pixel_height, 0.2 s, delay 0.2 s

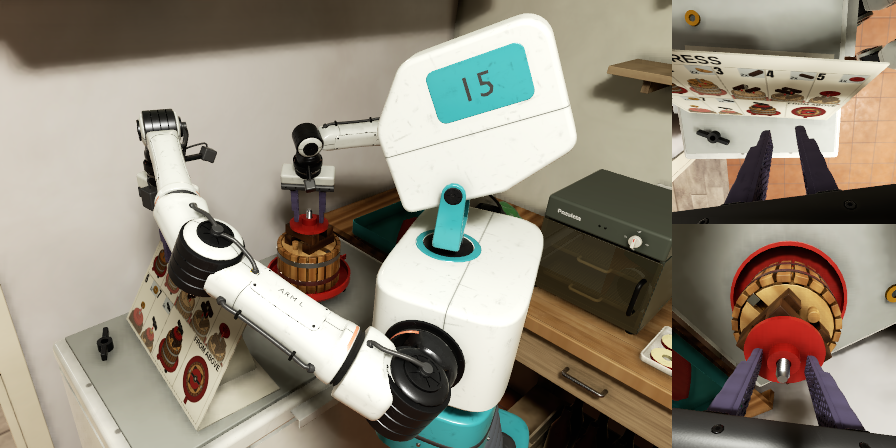R -48 629 1208, 1 94 35, -100 0 4, 54. L -285 536 836, 1 100 0, 76 -1 -65, 30. Base. Camera 861, 2 47 88, 100 -4 0

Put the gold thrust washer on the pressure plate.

R306207261500496500506 L177258325500500500500 B500500500
